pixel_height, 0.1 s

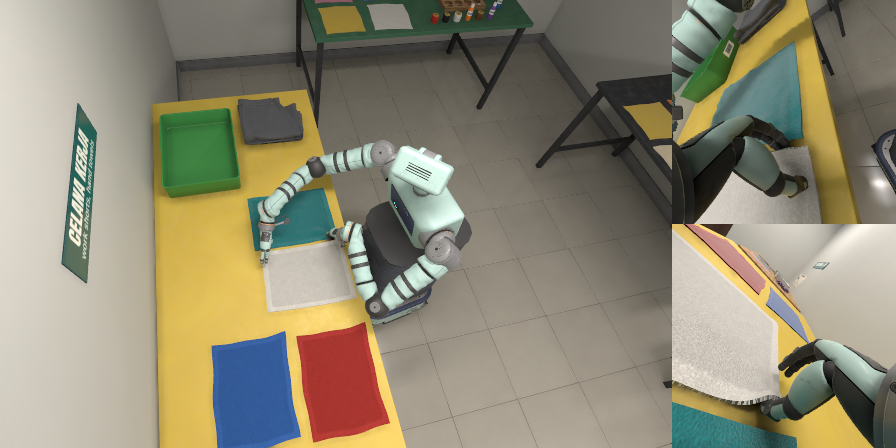R -151 1504 692, -4 97 -26, -12 -26 -96, 44, tips 13 11 104, 18 68 106, 4 68 105. L 140 1506 769, 13 98 -12, 74 -18 -65, 44, tips 13 -11 104, 18 -68 105, 3 -68 105. Base. Camera 1532, 8 87 49, 100 -9 0

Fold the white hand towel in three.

R265254029501500500499t500500500i500500500m500501500 L336240027501500501501t500500500i500500500m500500500 B500500500
